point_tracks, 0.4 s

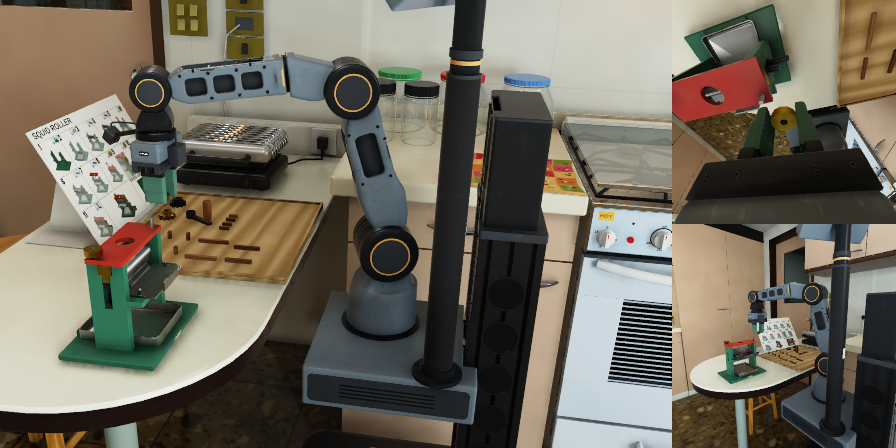R -316 -57 1274, -2 92 38, 24 -37 90, 29. Base. Camera 1436, 2 -93 -38
0: (154.5, 126.6, 1.228)
1: (153.7, 196.0, 1.252)
2: (166.1, 187.1, 1.296)
base: (0.000, 0.000, 0.000)

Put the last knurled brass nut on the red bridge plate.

0: (143.2, 138.1, 1.208)
1: (147.0, 205.8, 1.244)
2: (151.5, 201.9, 1.262)
